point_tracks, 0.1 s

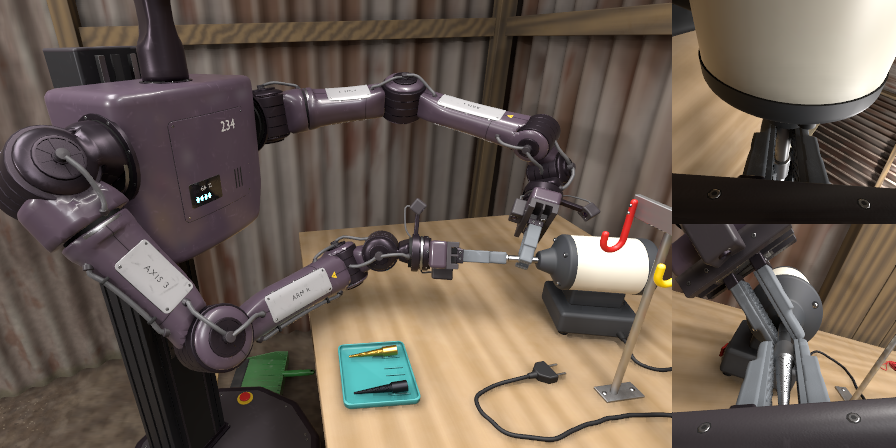R 289 60 731, 98 5 -17, -17 -5 -98, 15. L 334 63 723, -43 81 -41, -12 -50 -85, 12. Base. Camera 485, -2 -91 -42
0: (427.7, 252.5, 0.751)
1: (494.2, 256.3, 0.748)
2: (498.6, 256.9, 0.713)
10: (538.6, 205.0, 0.772)
11: (526.2, 254.4, 0.709)
12: (521.3, 262.1, 0.736)
base: (0.000, 0.000, 0.000)

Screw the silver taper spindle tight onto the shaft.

0: (427.7, 252.4, 0.751)
1: (493.3, 256.2, 0.756)
2: (499.6, 256.9, 0.706)
10: (538.8, 204.9, 0.772)
11: (525.4, 255.7, 0.713)
12: (522.3, 260.6, 0.731)
